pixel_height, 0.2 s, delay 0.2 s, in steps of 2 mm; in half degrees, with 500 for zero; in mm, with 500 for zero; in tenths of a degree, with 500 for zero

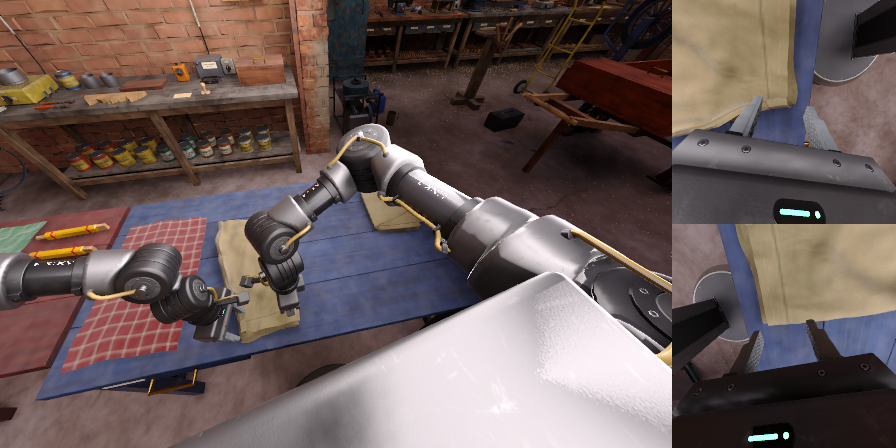R -133 620 225, -9 100 0, -31 -3 95, 60. L -263 632 167, 17 99 4, 2 4 -100, 58. Base. Camera 1508, 0 78 63, 100 0 0

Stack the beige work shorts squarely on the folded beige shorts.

R290310436496513506500 L234323437496480503503 B500500500
